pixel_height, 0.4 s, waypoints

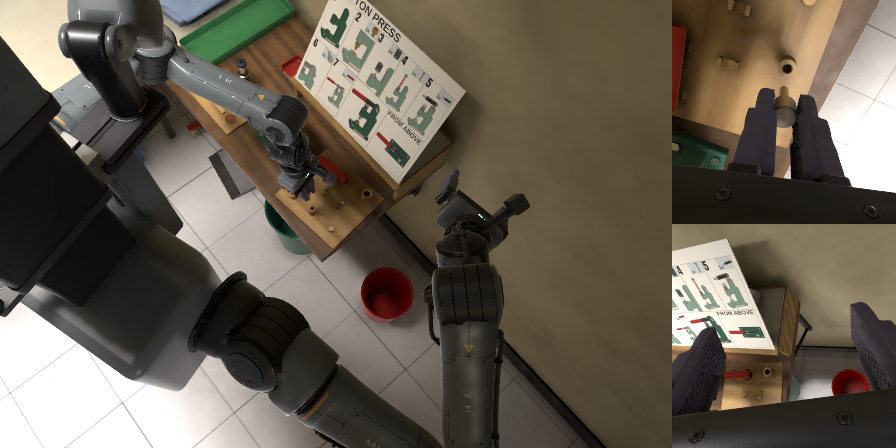R 262 822 373, 32 59 74, 80 26 -55, 94. L -42 1183 547, 15 99 -4, -60 6 -80, 16. Base. Camera 1310, 2 93 36, 100 -3 0

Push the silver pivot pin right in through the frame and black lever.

R474196488500500500500 L291182142485463459484 B500499500
